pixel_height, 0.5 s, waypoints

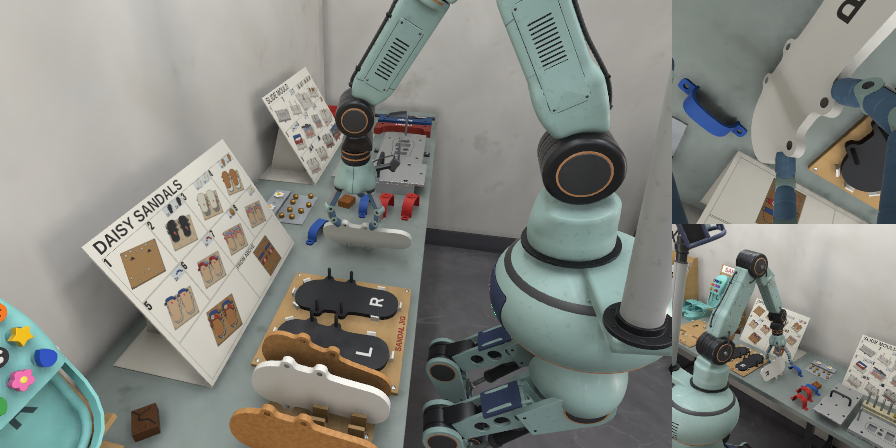R 40 490 795, 2 99 13, -17 13 -98, 101, tips 0 -88 144, 39 24 147, -36 22 146. Base. Camera 587, -1 54 84, 100 1 0

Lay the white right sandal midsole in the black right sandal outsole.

R350244045487500503486t500500500i491497499m507499499 B500500500
